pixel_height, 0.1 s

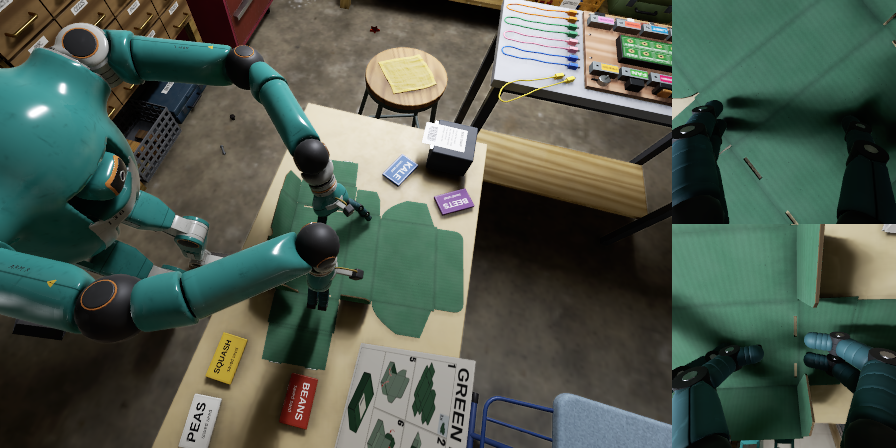R -26 716 183, 1 100 -1, -16 -1 -99, 39, tips 0 -29 129, 12 28 131, -12 27 131. L 22 749 325, 30 90 -32, -77 3 -64, 126, tips 0 75 146, 12 -74 147, -12 -74 147. Base. Camera 769, 0 91 42, 100 0 0

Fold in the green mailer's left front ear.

R323282049500500500501t500500500i500500500m500500500 L342232001500502502491t500497501m500507502 B500500500
